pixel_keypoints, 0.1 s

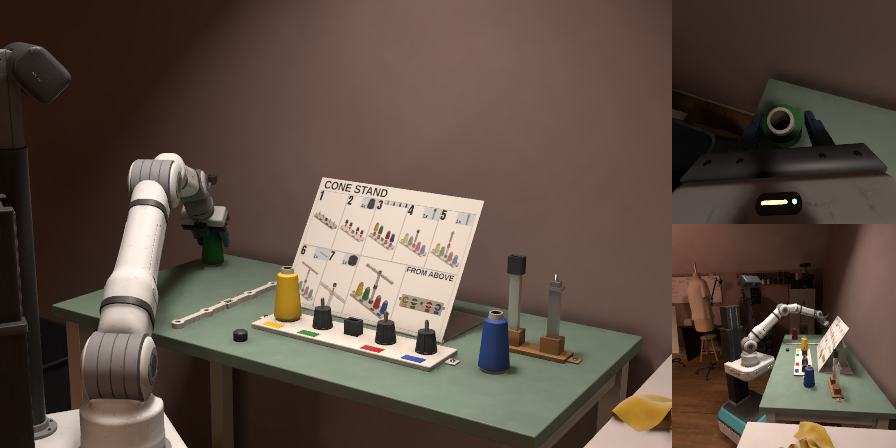R -313 43 2412, 13 60 79, 98 6 -20, 58. Base. Camera 655, 1 -97 -23

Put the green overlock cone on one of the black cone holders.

R366481500370523498384524502 B500500500
